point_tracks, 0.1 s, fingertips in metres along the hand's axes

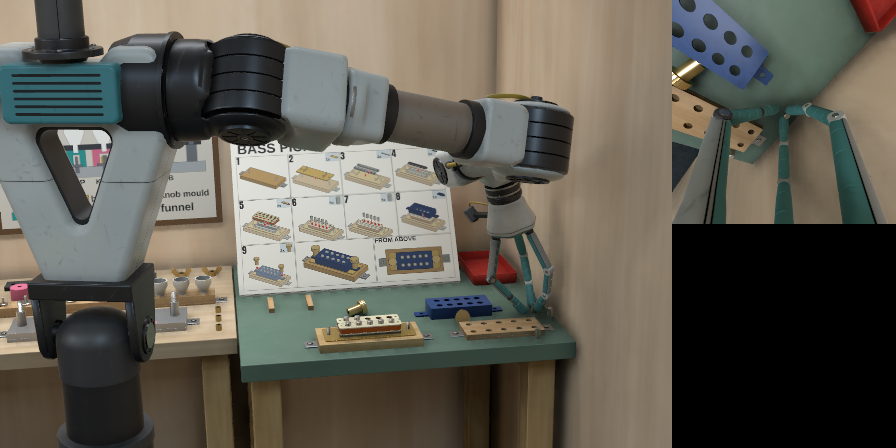R 340 140 1814, 28 90 33, 92 -35 19, 11, tips 0 -16 200, 9 5 200, -9 5 200. Base. Camera 653, -3 -96 -27
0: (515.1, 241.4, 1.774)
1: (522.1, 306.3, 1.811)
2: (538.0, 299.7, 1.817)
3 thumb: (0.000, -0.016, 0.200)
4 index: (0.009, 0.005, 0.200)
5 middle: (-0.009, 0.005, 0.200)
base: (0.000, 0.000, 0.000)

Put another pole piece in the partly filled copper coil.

0: (510.7, 231.1, 1.766)
1: (520.5, 295.3, 1.804)
2: (530.6, 291.2, 1.808)
3 thumb: (0.000, -0.015, 0.199)
4 index: (0.002, 0.004, 0.198)
5 middle: (-0.002, 0.005, 0.198)
